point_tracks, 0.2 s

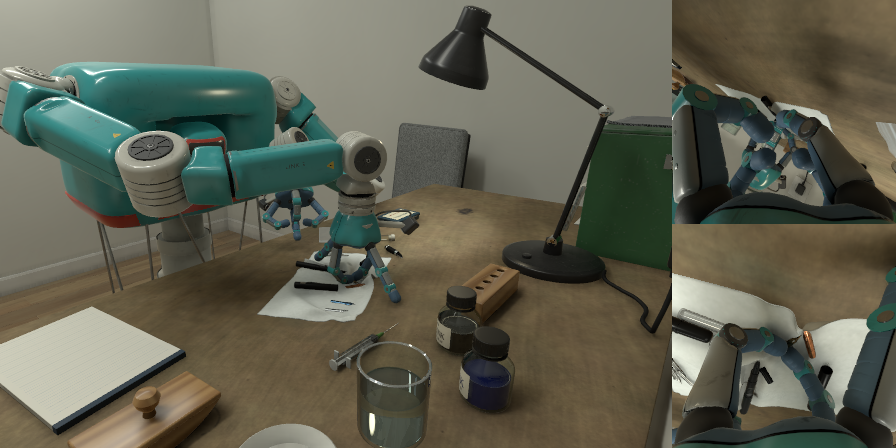R 28 97 725, -3 94 34, -77 19 -61, 0, tips 0 -6 111, 97 0 107, 0 6 112, -95 0 110. L -76 21 844, 12 88 -45, -12 46 88, 6, tips 0 0 123, 20 0 91, 0 -19 91, -19 0 91. Camera 315, -1 -95 -31
0: (355.1, 213.0, 0.685)
1: (355.9, 278.7, 0.732)
2: (347.1, 281.9, 0.719)
3: (0.000, -0.006, 0.111)
4: (0.097, 0.000, 0.107)
5: (0.000, 0.006, 0.112)
6: (-0.095, 0.000, 0.110)
10: (292.0, 182.1, 0.898)
11: (296.1, 236.3, 0.855)
12: (296.6, 230.5, 0.833)
13: (0.000, 0.000, 0.123)
14: (0.020, 0.000, 0.091)
15: (0.000, -0.019, 0.091)
16: (-0.019, 0.000, 0.091)

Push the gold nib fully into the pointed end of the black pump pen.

0: (355.2, 214.9, 0.685)
1: (355.7, 280.3, 0.732)
2: (346.8, 283.6, 0.720)
3: (0.000, -0.002, 0.109)
4: (0.093, 0.000, 0.111)
5: (0.000, 0.000, 0.107)
6: (-0.093, 0.000, 0.111)
10: (292.2, 182.2, 0.898)
11: (296.3, 236.4, 0.855)
12: (296.8, 230.6, 0.832)
13: (0.000, 0.001, 0.124)
15: (0.000, -0.020, 0.091)
16: (-0.020, 0.000, 0.091)
